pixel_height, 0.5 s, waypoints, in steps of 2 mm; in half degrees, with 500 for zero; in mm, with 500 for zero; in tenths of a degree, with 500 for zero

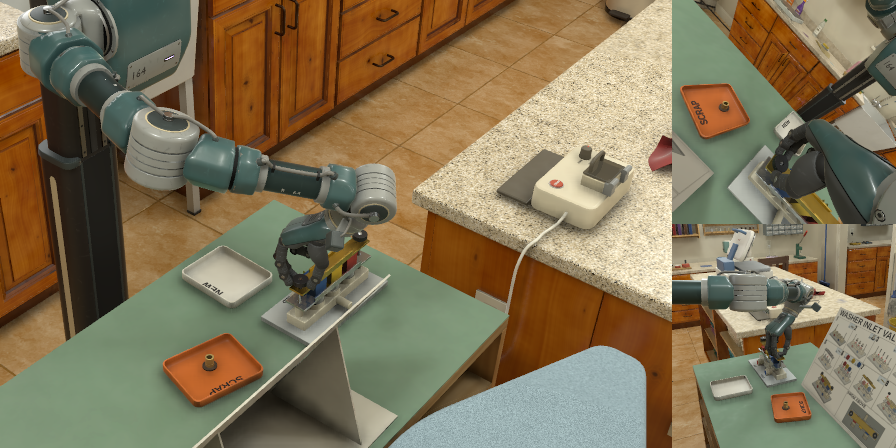R 1 1083 1310, 0 100 1, -92 -1 39, 21, tips 16 29 124, 24 65 126, 7 64 126, -10 40 66, -22 39 59. Base. Camera 2045, 3 59 80, 100 -5 0

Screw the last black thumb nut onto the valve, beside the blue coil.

R300278481498533501483t501515496i499492498m500491497r500500495l501500496 B500500500
